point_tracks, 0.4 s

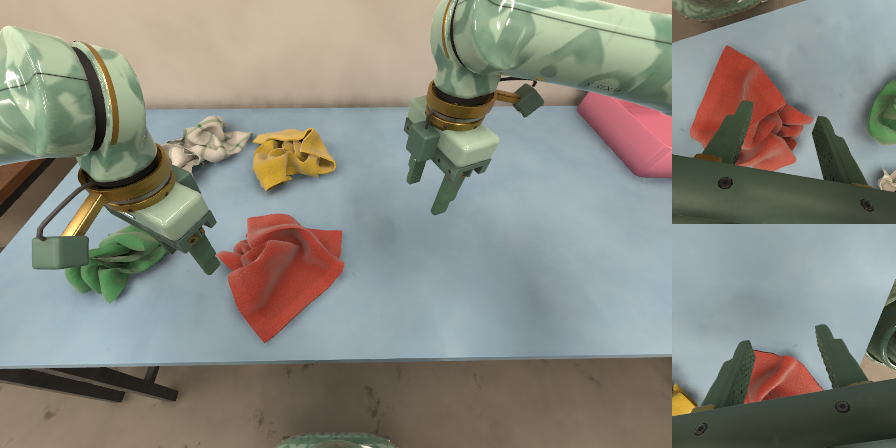R 135 -50 415, 1 61 79, 37 73 -57, 57. L -191 39 366, -2 61 79, -89 -38 27, 57. Base. Head 0 52. Camera 485, 0 -62 -79
0: (451.9, 115.5, 0.320)
1: (412.0, 172.9, 0.437)
2: (441.0, 207.6, 0.393)
10: (140.6, 187.2, 0.271)
11: (168.0, 241.0, 0.376)
12: (211.7, 264.6, 0.356)
base: (0.000, 0.000, 0.000)
head: (-0.002, 0.906)

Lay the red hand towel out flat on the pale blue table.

0: (434.2, 119.4, 0.332)
1: (393.0, 175.9, 0.446)
2: (430.3, 204.9, 0.410)
10: (155.5, 197.8, 0.273)
11: (179.4, 246.0, 0.379)
12: (220.6, 273.3, 0.357)
head: (-0.004, 0.905)
